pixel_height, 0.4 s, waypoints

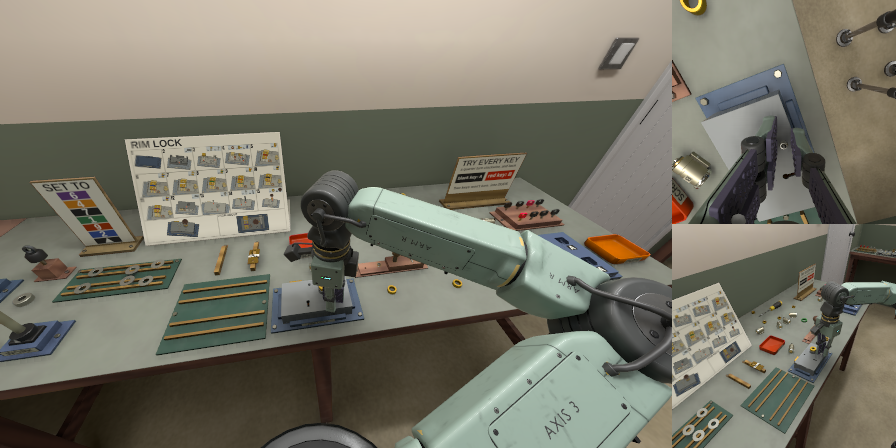R -8 435 301, 0 100 0, -19 0 -98, 14. Base. Camera 490, 0 61 79, 100 0 0

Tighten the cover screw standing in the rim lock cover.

R330297055500437500493 B500500500
